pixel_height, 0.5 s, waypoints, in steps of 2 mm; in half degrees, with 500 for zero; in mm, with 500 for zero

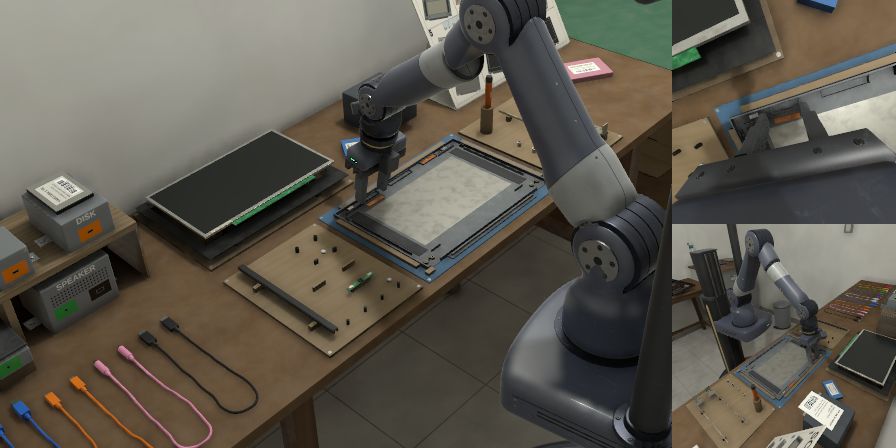R -2 986 1397, -13 98 15, 75 0 66, 46. Camera 1816, -4 60 80, 100 7 0

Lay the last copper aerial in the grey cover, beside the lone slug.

R376194413465502469500
